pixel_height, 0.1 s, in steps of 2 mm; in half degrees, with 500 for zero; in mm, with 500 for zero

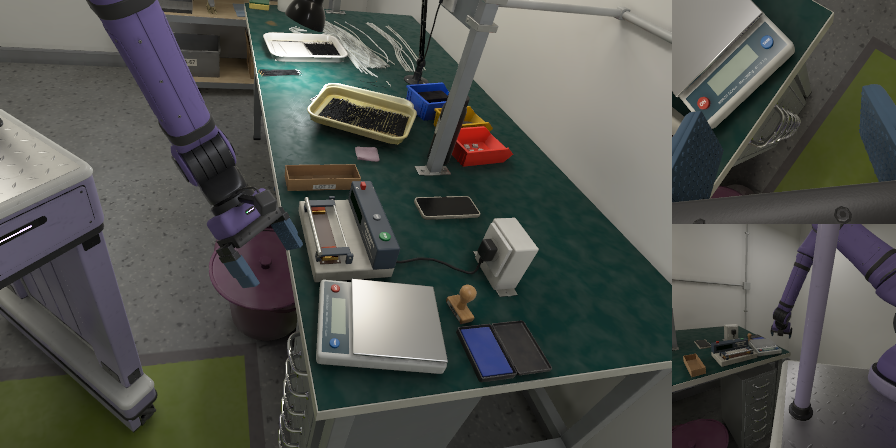R -35 520 489, 59 72 -37, -57 4 -82, 94. Camera 1453, 9 66 75, 99 -13 0

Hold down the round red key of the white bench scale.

R299262461502472506500
